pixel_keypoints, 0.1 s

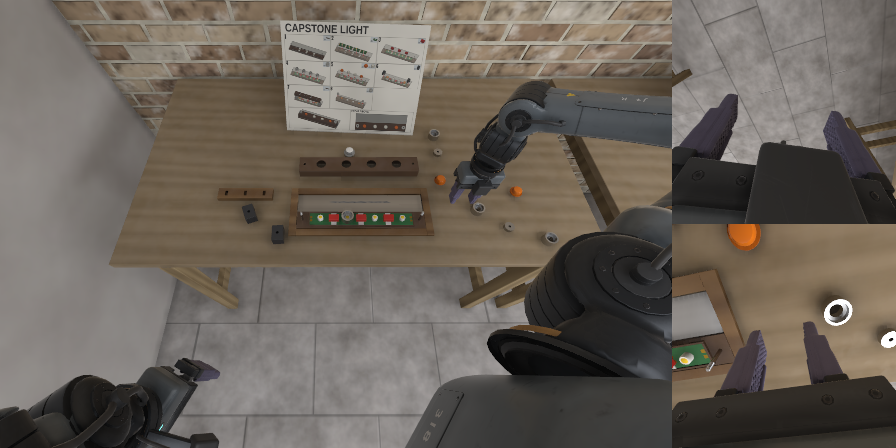R 338 -72 772, 0 45 89, 100 0 0, 41. L -216 265 417, 0 45 89, 45 -80 40, 94. Base. Head -52 63. Camera 1569, 0 -45 -89

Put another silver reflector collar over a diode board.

R664415505630457505653456504 L299791500 B500500500 E501500
